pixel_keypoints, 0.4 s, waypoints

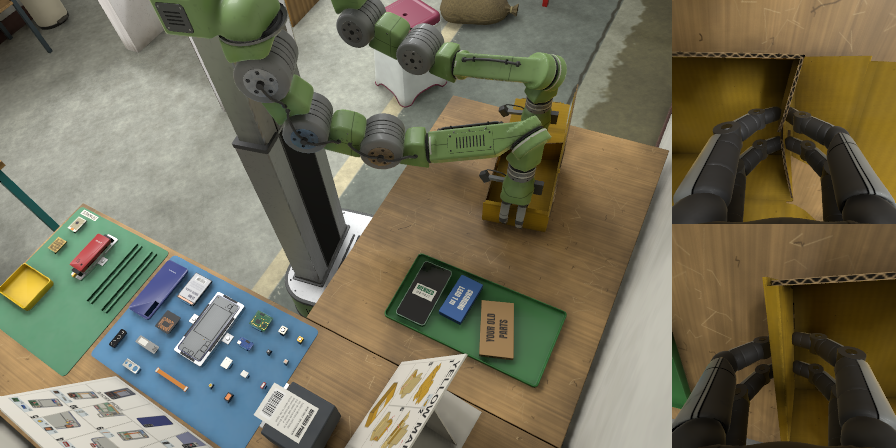R 436 -10 1284, 12 68 72, 41 -69 59, 4, tips 18 -5 142, 18 14 142, -18 15 142, -18 -5 142. L 516 -199 1378, 19 57 80, 37 -79 48, 0, tips 18 5 146, 18 -10 146, -18 -7 143, -18 8 143. Base. Camera 1128, -17 -57 -80

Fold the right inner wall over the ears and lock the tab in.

R681442515672501511673495509t500509496i500487495m500487496r500516492 L698337500694381501692393499t500491496i500509497m500509496r500490495 B500500500
